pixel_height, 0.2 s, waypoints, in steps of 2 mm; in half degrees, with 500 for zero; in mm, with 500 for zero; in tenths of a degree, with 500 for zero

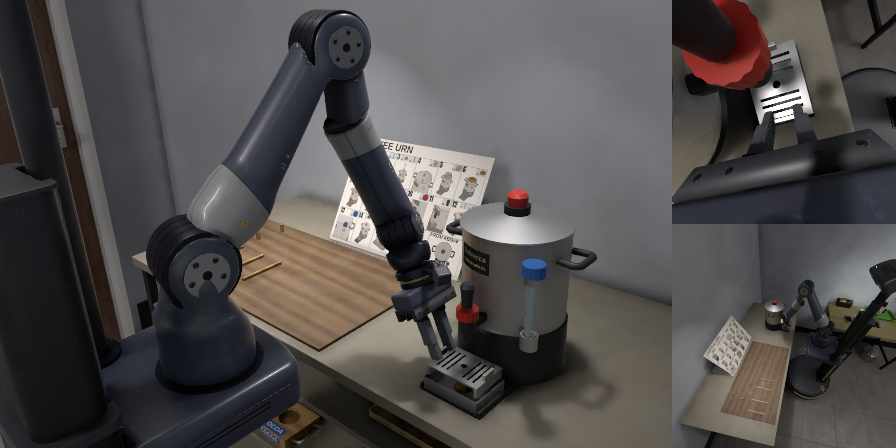R 150 611 900, 29 91 -30, -72 0 -70, 27. Base. Camera 1460, -2 38 93, 100 6 0

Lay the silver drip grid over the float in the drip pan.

R441354418500500500474 B500500500
